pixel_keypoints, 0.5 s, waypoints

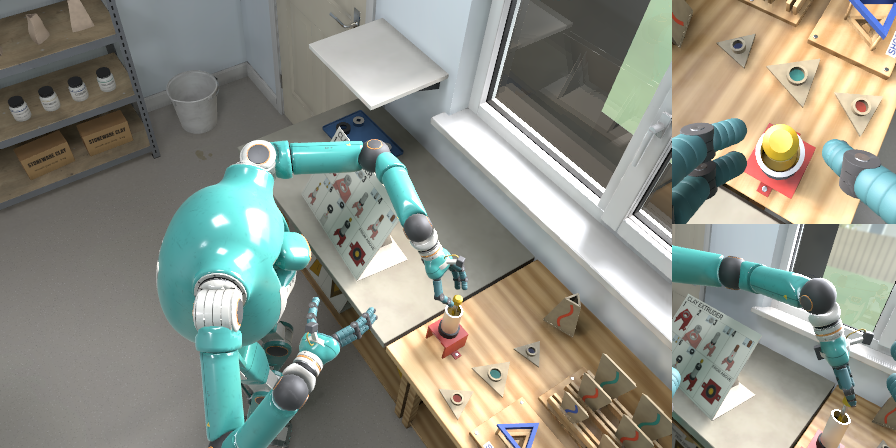R 14 195 1412, 46 -64 62, 86 15 -49, 126, tips 0 -75 146, 12 74 147, -12 74 147. L 319 186 1661, 48 75 44, -53 66 -53, 47, tips 0 33 145, 12 -31 147, -12 -31 147. Base. Camera 1665, 1 -63 -78

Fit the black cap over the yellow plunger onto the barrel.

R480686500 L572502495591566486584541509t500509500i500490500m500491500 B500500500
